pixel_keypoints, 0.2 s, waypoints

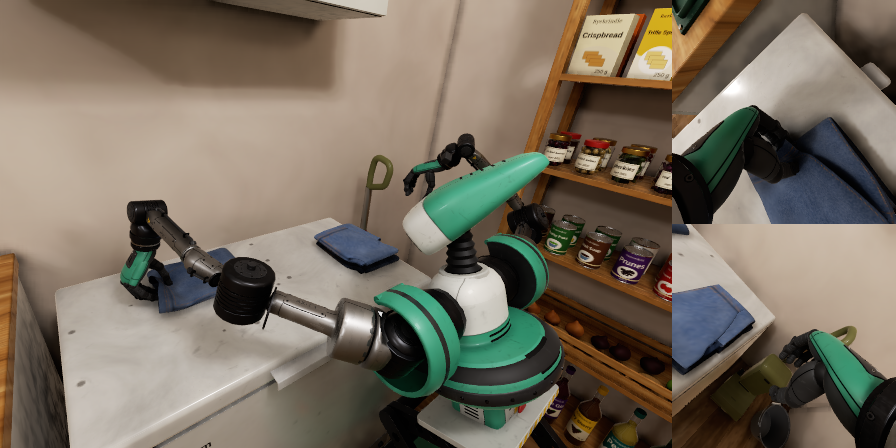R 275 -100 1126, -12 87 47, -80 -37 47, 46, tips 14 16 124, 21 77 126, 4 78 126, -12 78 122, -27 80 109. L -456 166 840, 26 71 65, 73 -59 35, 23, tips 15 -16 125, 21 -55 126, 3 -53 126, -13 -50 122, -28 -51 110. Base. Camera 1420, 8 -90 -44

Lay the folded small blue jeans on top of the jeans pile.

R588404501589460498569449503t500500500i500500500m500500500r500500500l500500500 L290552502327592499317602506t500493499i500506499m501507499r500502499l501502500 B500500500
